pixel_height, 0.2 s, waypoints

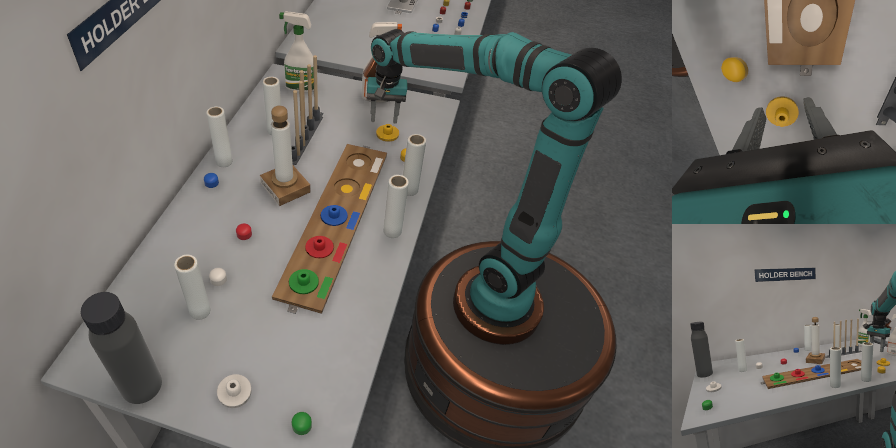R 152 1044 1362, -1 100 -4, -100 0 9, 54. Base. Camera 1145, 1 74 67, 100 -1 0

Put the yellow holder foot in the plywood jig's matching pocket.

R388113081504499499500 B500500500
